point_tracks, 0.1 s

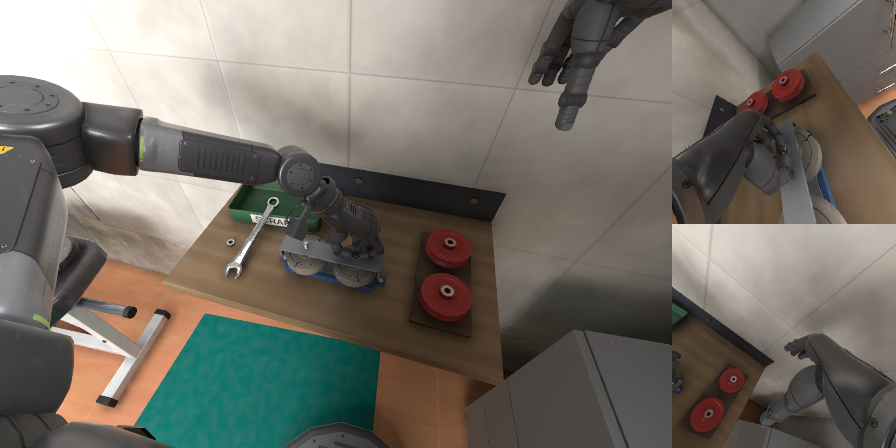R 251 -151 339, 2 68 73, 24 -71 66, 96, tips 15 -12 123, 21 106 124, 4 106 125, -13 107 122, -28 104 102. L 40 67 585, 1 68 73, -99 -7 8, 5, tips 18 -32 106, 18 -59 108, 6 -45 63, -10 -41 56, -22 -42 51. Base. Head 14 46. Camera 1414, -2 -68 -73
0: (624.6, -47.3, 0.251)
1: (565.3, 117.0, 0.301)
2: (540.6, 74.2, 0.377)
3: (0.015, -0.012, 0.123)
4: (0.021, 0.106, 0.124)
5: (0.004, 0.106, 0.125)
6: (-0.013, 0.107, 0.122)
7: (-0.028, 0.104, 0.102)
10: (358.0, 214.1, 0.497)
11: (349.0, 255.8, 0.586)
12: (361.2, 256.8, 0.584)
13: (0.018, -0.032, 0.106)
14: (0.018, -0.059, 0.108)
15: (0.006, -0.045, 0.063)
16: (-0.010, -0.041, 0.056)
17: (-0.022, -0.042, 0.051)
base: (0.000, 0.000, 0.000)
head: (0.244, 0.802)

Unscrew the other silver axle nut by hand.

0: (625.4, -47.2, 0.251)
1: (565.9, 117.2, 0.301)
2: (541.0, 74.3, 0.377)
10: (358.1, 214.8, 0.496)
11: (350.6, 257.1, 0.583)
12: (360.5, 256.2, 0.585)
13: (0.018, -0.037, 0.104)
14: (0.019, -0.054, 0.105)
16: (-0.010, -0.043, 0.055)
17: (-0.021, -0.042, 0.050)
